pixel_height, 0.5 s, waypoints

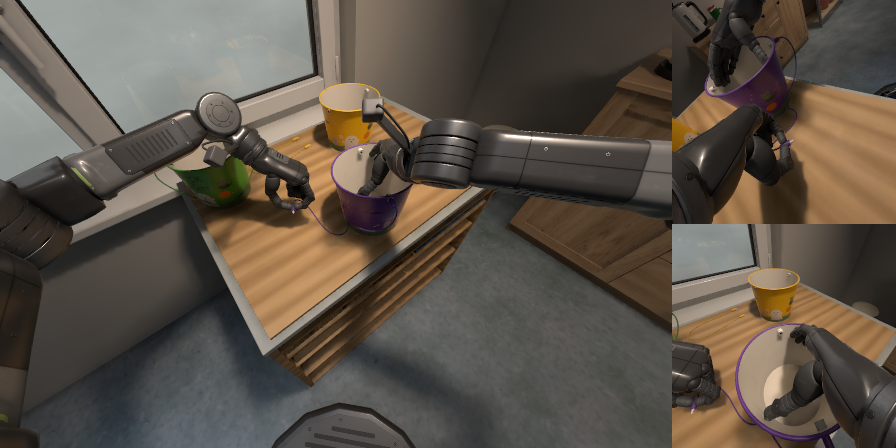R 42 338 386, -54 82 19, 33 0 94, 96, tips 12 -13 121, 21 122 113, 4 120 115, -12 123 111, -28 116 93. L -107 395 356, 1 98 -21, -100 0 -8, 0, tips 18 -37 106, 19 -53 108, 7 -45 62, -10 -44 56, -22 -42 51. Base. Head 9 34. Camera 460, -3 78 62, 100 4 0

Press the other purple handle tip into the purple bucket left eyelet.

R364180121500440500500t504484492i500501499m500505498r499503498l498505495 L315168116502436501501t502480488i506522479m500500500r500500500l500500500 B500500500
